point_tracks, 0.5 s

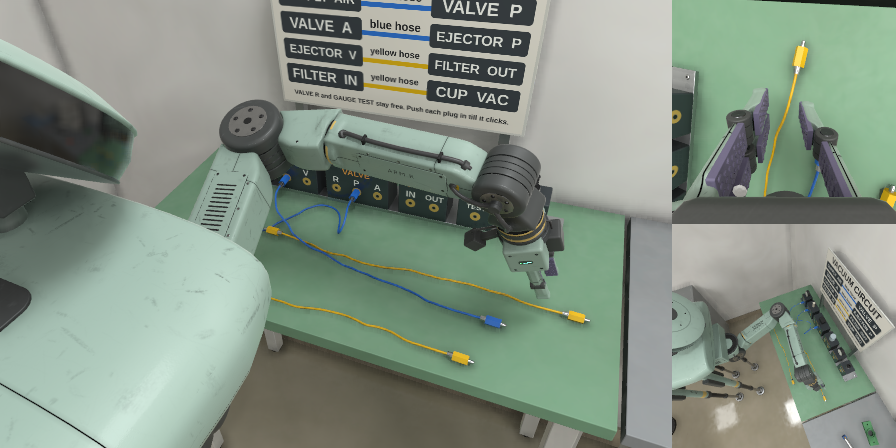R 320 86 820, 45 56 69, -20 82 -54, 29. Base. Camera 699, -6 -76 -65
0: (525.1, 235.9, 0.736)
1: (540.4, 264.6, 0.833)
2: (540.6, 291.9, 0.807)
base: (0.000, 0.000, 0.000)

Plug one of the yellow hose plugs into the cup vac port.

0: (545.0, 250.2, 0.729)
1: (561.8, 277.7, 0.822)
2: (556.8, 305.4, 0.801)
